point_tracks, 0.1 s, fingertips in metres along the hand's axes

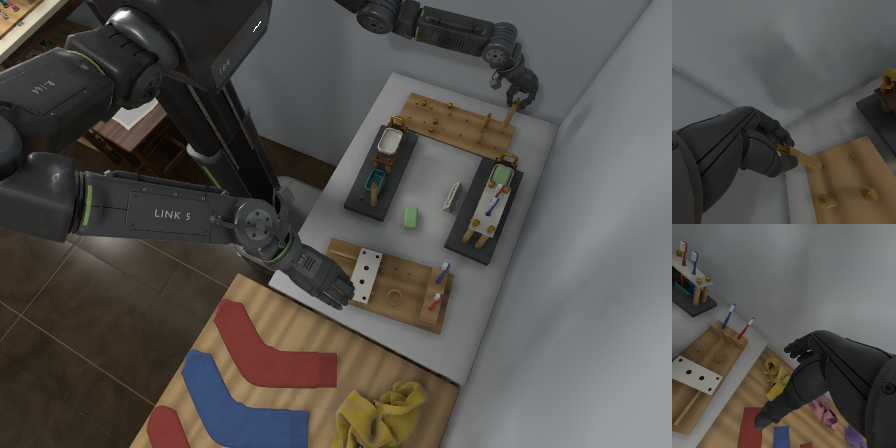R -20 95 662, 8 39 92, 88 40 -24, 81, tips 13 -10 103, 18 89 104, 3 90 105, -11 90 102, -24 88 86. L 486 -325 1017, 8 39 92, -98 -14 14, 9, tips 13 -28 105, 20 -50 105, 5 -49 105, -8 -35 48, -18 -34 44. Base. Camera 978, -8 -39 -92
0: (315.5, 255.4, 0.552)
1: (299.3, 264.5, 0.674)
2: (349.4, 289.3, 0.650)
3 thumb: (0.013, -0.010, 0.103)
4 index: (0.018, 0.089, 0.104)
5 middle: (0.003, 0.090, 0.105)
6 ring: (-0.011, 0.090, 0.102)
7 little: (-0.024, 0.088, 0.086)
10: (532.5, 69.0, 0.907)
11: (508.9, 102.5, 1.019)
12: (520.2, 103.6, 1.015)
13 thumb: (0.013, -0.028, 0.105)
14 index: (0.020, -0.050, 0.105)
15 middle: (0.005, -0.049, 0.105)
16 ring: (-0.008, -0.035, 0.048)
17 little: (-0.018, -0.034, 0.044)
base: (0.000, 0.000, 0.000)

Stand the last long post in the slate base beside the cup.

0: (315.3, 255.2, 0.552)
1: (299.1, 264.4, 0.674)
2: (349.2, 289.2, 0.650)
10: (521.0, 55.6, 0.870)
11: (499.6, 91.9, 0.982)
12: (507.6, 93.3, 0.978)
13 thumb: (0.013, -0.038, 0.101)
14 index: (0.019, -0.045, 0.104)
15 middle: (0.005, -0.044, 0.103)
17 little: (-0.018, -0.035, 0.043)
